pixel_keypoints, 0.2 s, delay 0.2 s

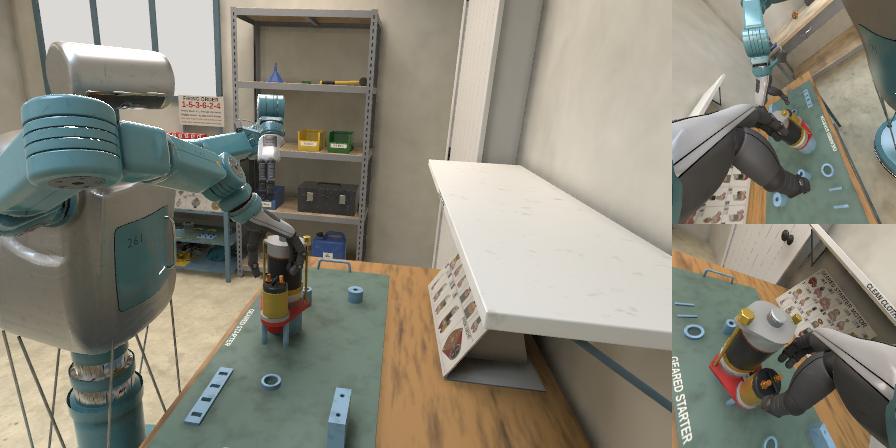R -124 92 856, -5 95 30, 92 -7 39, 57, tips 15 11 124, 24 82 125, 6 83 125. L -172 -82 1048, -5 95 29, -19 -30 94, 71, tips 16 -4 124, 24 -90 125, 7 -90 125. Base. Camera 1327, 4 -95 -30

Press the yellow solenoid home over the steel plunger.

R408461440384555438431549447t500493500i500507500m500506500 Lt500500500i500500500m500499500 B500500500
